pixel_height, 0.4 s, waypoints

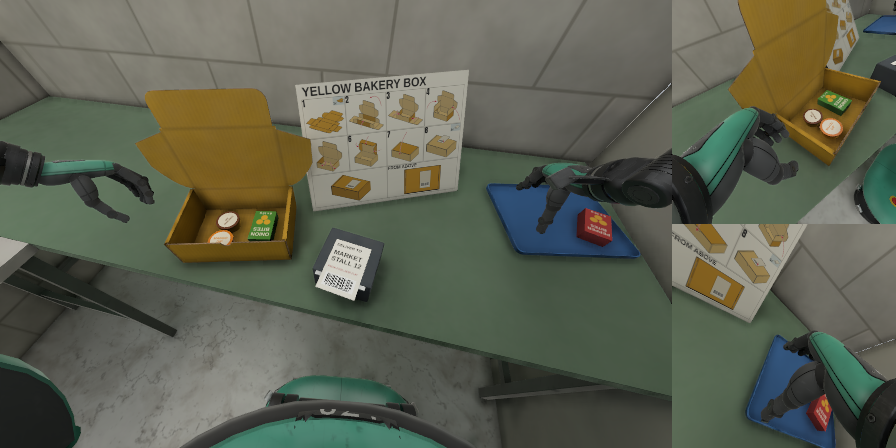R 421 393 355, 6 99 9, 9 -9 99, 96, tips 15 -12 123, 21 102 126, 3 106 125, -13 107 121, -27 101 104. L -419 374 337, 36 91 -20, -47 -1 -88, 40, tips 15 -19 124, 21 -74 125, 4 -74 125, -13 -75 121, -28 -77 110. Base. Head 4 46. Camera 504, -1 79 61, 100 1 0

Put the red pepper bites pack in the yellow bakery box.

R593205099500538500500t500500500i500504498m500500500r500499500l500503499 L134206130500500500501t500501500r500499500l499500500 B500500500 E499500
